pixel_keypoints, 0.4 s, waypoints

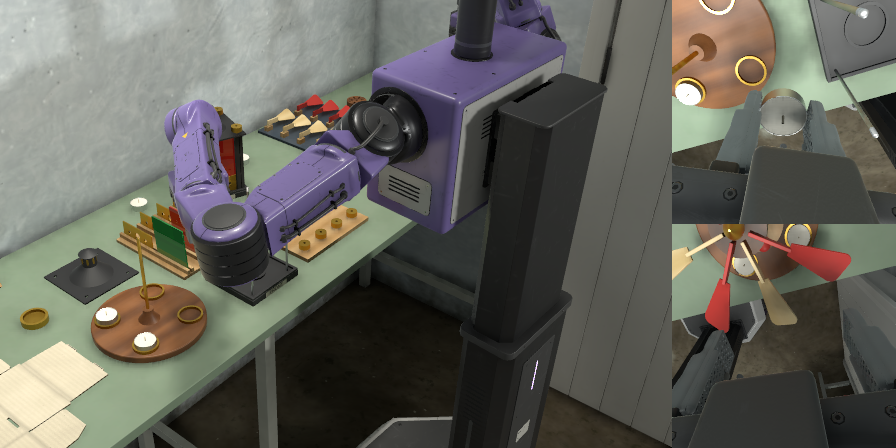R 302 -375 1876, -2 83 55, 67 -40 63, 94. L -237 13 1442, -1 83 56, 92 -20 32, 37. Base. Camera 986, 2 -83 -55

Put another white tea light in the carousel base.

R633184500614269500641249500 L346517515366594513338603514 B500500500
